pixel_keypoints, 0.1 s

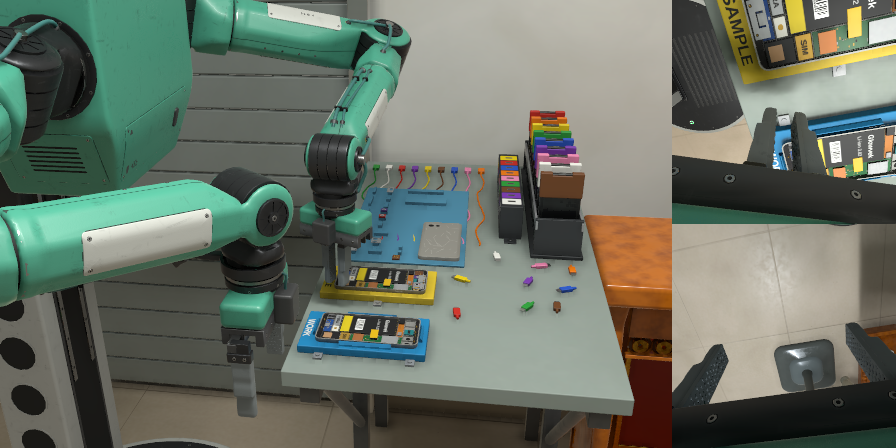R -85 171 882, 3 91 42, 18 -41 89, 110. L 2 86 1271, 3 91 42, 85 20 -49, 15. Base. Camera 666, -3 -91 -41

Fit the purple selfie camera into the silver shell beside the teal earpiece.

R418583500 L507453544518550546499547539 B500500500
